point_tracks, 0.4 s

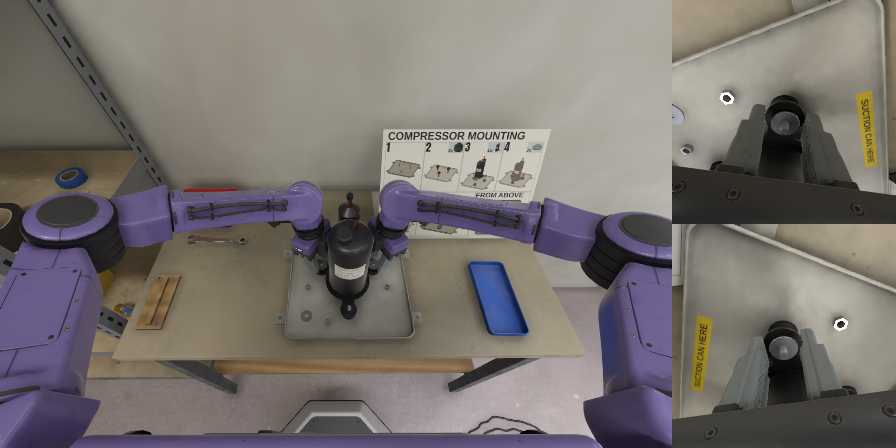R 107 91 712, -10 65 75, 51 68 -53, 32. L -46 92 712, 9 65 75, 49 -69 53, 35. Base. Head 0 52. Camera 666, 0 -62 -79
0: (388.4, 228.6, 0.622)
1: (371.3, 251.0, 0.726)
2: (383.2, 266.2, 0.699)
10: (309.3, 229.4, 0.621)
11: (322.6, 251.1, 0.727)
12: (311.2, 267.5, 0.697)
base: (0.000, 0.000, 0.000)
head: (-0.001, 0.908)

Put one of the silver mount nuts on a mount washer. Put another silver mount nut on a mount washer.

0: (401.4, 242.7, 0.593)
1: (384.1, 264.1, 0.697)
2: (395.7, 278.7, 0.673)
10: (298.4, 243.6, 0.591)
11: (310.5, 264.5, 0.696)
12: (300.2, 279.3, 0.671)
head: (0.002, 0.905)
